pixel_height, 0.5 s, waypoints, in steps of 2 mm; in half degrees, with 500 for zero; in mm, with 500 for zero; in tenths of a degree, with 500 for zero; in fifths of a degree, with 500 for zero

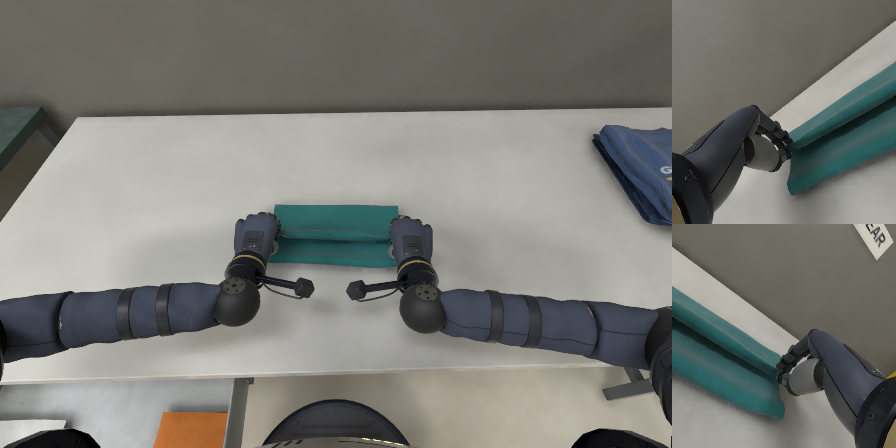R 124 562 372, 2 83 56, 3 -56 83, 2, tips 14 39 124, 19 56 126, 4 56 126, -13 53 123, -29 54 110. L -131 562 381, 2 83 55, -2 55 -83, 1, tips 14 -39 124, 21 -56 127, 4 -54 127, -13 -53 123, -29 -54 110. Base. Head 0 54. Camera 1409, 0 81 59, 100 0 0

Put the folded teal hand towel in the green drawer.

R395245428493500501534t501482501i502517499m500516499r501519498l501521500 L271241429493501500535t501518501i500485499m500483499r501481498l502480499 B500500500 E500499
